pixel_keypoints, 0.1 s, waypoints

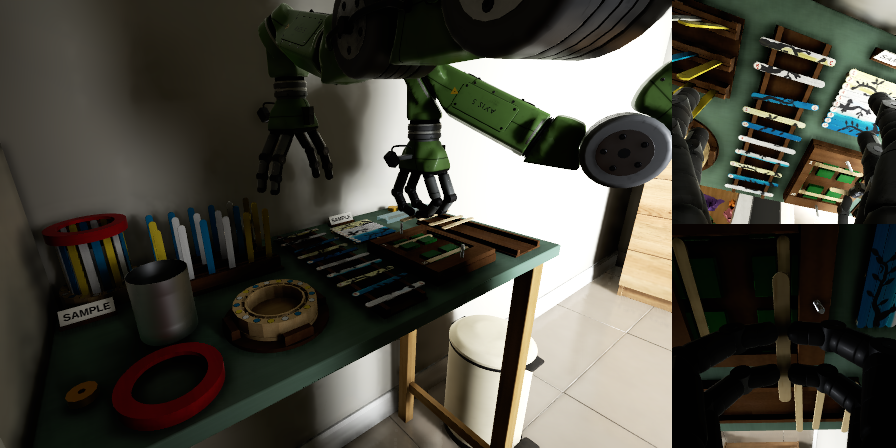R 170 -16 682, 5 94 33, -55 -25 80, 6, tips 18 -11 130, 18 10 131, -18 10 130, -18 -11 130. L -76 -88 674, 4 94 32, 63 -28 73, 126, tips 18 74 147, 18 -74 147, -18 -74 147, -18 74 147. Base. Camera 280, -4 -94 -33

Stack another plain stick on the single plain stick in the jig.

R576408490578501493571498487t500503499i500496498m500495497r500505497 L456337500485422500432443500 B500500500
